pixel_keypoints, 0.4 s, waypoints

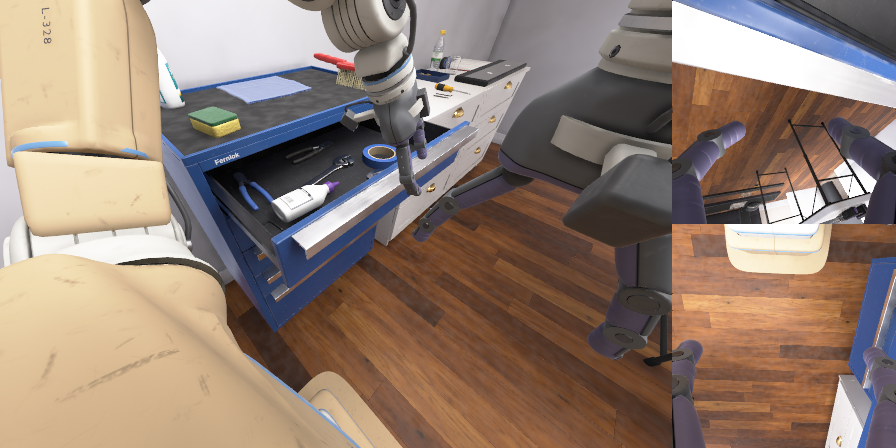R 141 44 194, 0 71 70, -70 -51 51, 126, tips 0 -74 146, 0 74 147. L 142 -92 385, 48 52 70, 29 -85 43, 66, tips 0 43 146, 0 -39 147. Camera 349, 0 -71 -71

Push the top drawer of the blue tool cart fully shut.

R784373501 L564398502590454482572508510t500496500i500501500
